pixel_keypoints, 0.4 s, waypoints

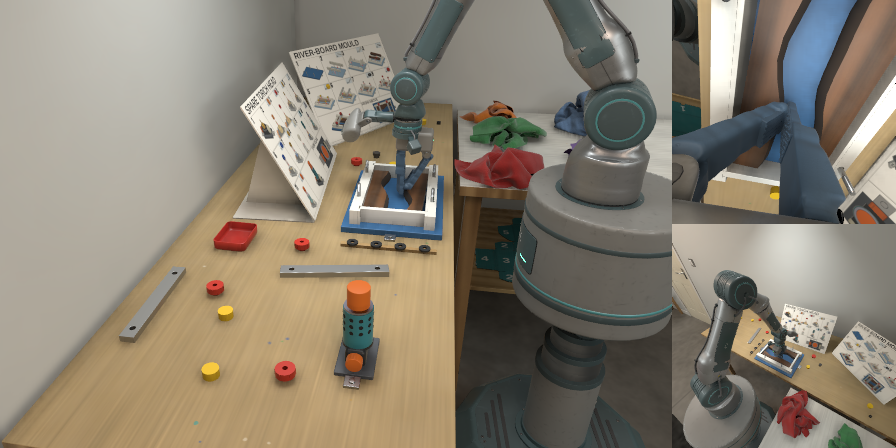R 164 -87 1335, 0 88 48, -98 -9 17, 0. Base. Camera 598, 0 -88 -48

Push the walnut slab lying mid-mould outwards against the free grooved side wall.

R570375500574446500562445501 B500500500
